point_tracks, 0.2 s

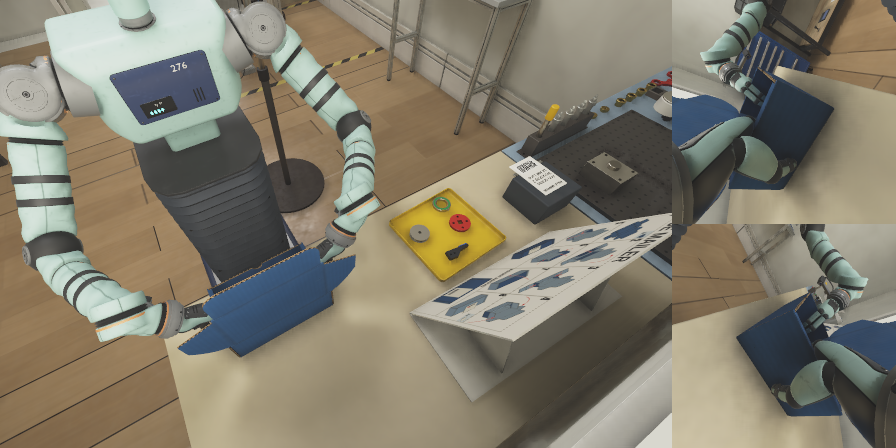R -225 220 670, 27 71 64, 85 -50 19, 6, tips 12 35 103, 17 53 105, 3 54 104. L -31 129 725, 10 80 58, 88 -35 33, 4, tips 13 -36 102, 19 -52 105, 4 -53 104. Base. Camera 1463, -4 -58 -81
0: (194.4, 296.3, 0.593)
1: (220.8, 332.7, 0.668)
2: (232.1, 325.8, 0.672)
3: (0.012, 0.035, 0.103)
4: (0.017, 0.053, 0.105)
5: (0.003, 0.054, 0.104)
10: (313.4, 238.9, 0.655)
11: (325.8, 278.3, 0.729)
12: (316.3, 282.7, 0.721)
13: (0.013, -0.036, 0.102)
14: (0.019, -0.052, 0.105)
15: (0.004, -0.053, 0.104)
base: (0.000, 0.000, 0.000)

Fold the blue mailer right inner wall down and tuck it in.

0: (194.5, 296.4, 0.593)
1: (222.1, 332.1, 0.668)
2: (231.0, 326.6, 0.672)
3: (0.012, 0.036, 0.103)
4: (0.017, 0.052, 0.105)
10: (313.5, 239.0, 0.655)
11: (325.2, 278.7, 0.729)
12: (317.0, 282.5, 0.722)
13: (0.013, -0.039, 0.101)
14: (0.018, -0.050, 0.104)
